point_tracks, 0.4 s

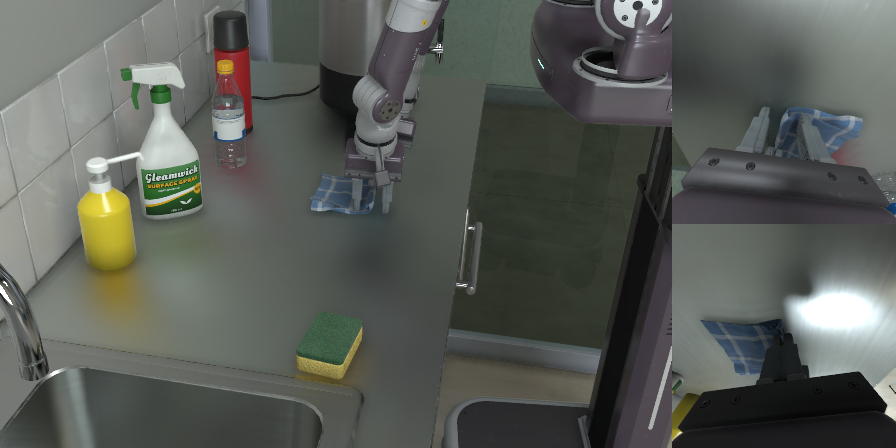R 74 -82 1487, -20 94 29, 98 21 -2, 3. L 63 -38 1424, -2 71 71, -99 -9 6, 40. Camera 709, 1 -86 -51
0: (389.7, 114.7, 1.453)
1: (369.1, 177.0, 1.487)
2: (381.6, 179.7, 1.487)
10: (374.0, 148.4, 1.339)
11: (353.6, 199.8, 1.426)
12: (387.5, 202.6, 1.422)

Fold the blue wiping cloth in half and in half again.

0: (389.6, 115.0, 1.453)
1: (368.4, 177.2, 1.488)
2: (382.1, 180.2, 1.487)
10: (373.2, 146.6, 1.337)
11: (352.9, 198.1, 1.424)
12: (386.7, 201.0, 1.420)
